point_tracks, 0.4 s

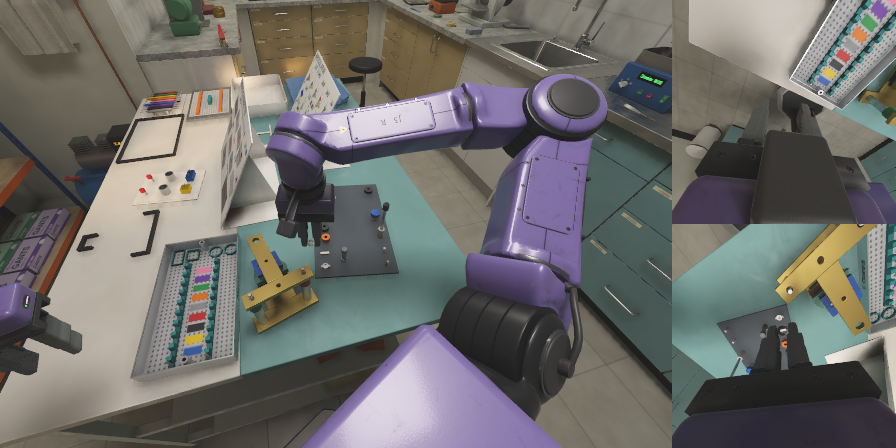R -50 27 528, 1 65 76, -100 -1 1, 14. L -402 180 373, 0 66 75, 86 -39 34, 42. Base. Head -40 49. Camera 600, 0 -66 -75
0: (304.4, 192.0, 0.437)
1: (318.7, 236.7, 0.528)
2: (301.4, 236.5, 0.528)
10: (-41.5, 317.1, 0.283)
11: (75.3, 339.1, 0.384)
12: (21.6, 363.2, 0.363)
base: (0.000, 0.000, 0.000)
head: (-0.698, 0.850)

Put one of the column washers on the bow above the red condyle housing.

0: (291.6, 207.8, 0.409)
1: (307.8, 252.5, 0.500)
2: (291.0, 252.3, 0.500)
10: (-41.5, 317.1, 0.283)
11: (75.4, 339.0, 0.384)
12: (21.8, 363.1, 0.363)
head: (-0.696, 0.850)
